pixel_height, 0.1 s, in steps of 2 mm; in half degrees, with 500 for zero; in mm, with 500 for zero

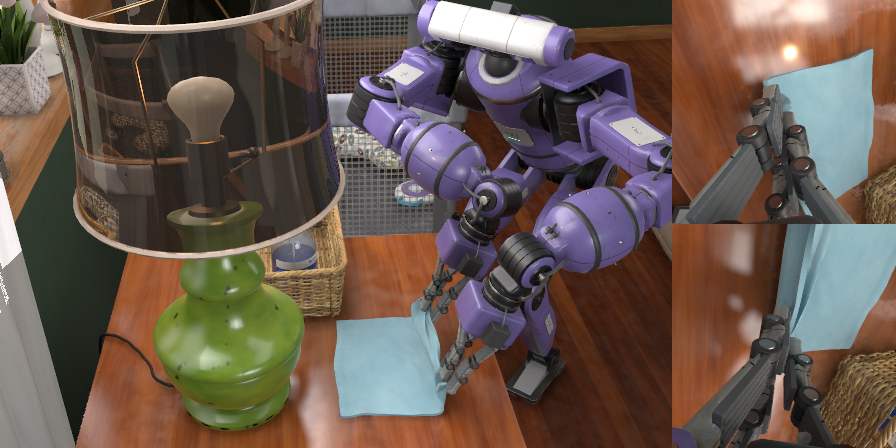R 155 947 1209, -44 90 -3, -89 -44 -7, 3. L 169 946 1019, -44 90 -3, -90 -44 -6, 0. Camera 1652, -1 54 84, 100 2 0

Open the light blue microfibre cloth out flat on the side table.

R442310341500500498503 L463381341500500498502
